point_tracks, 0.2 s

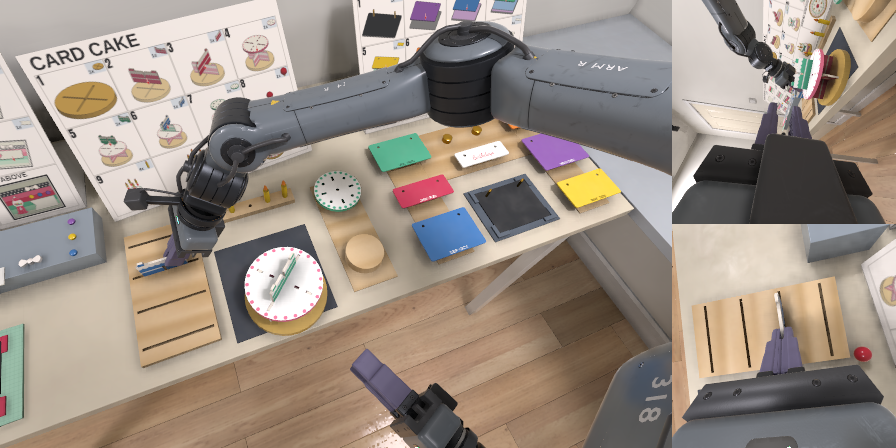R -280 57 661, -55 58 60, -36 -81 45, 4. L 38 186 502, -72 -62 32, -5 51 86, 20. Base. Camera 646, 5 -50 -86
0: (196.1, 214.6, 0.588)
1: (174.6, 261.6, 0.655)
2: (172.3, 250.0, 0.666)
10: (436.8, 437.3, 0.463)
11: (361.8, 367.3, 0.520)
12: (365.3, 361.4, 0.485)
base: (0.000, 0.000, 0.000)

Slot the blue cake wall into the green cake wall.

0: (195.7, 213.6, 0.586)
1: (173.9, 260.1, 0.653)
2: (171.9, 249.9, 0.663)
10: (437.1, 437.5, 0.463)
11: (362.1, 367.4, 0.519)
12: (365.6, 361.6, 0.485)
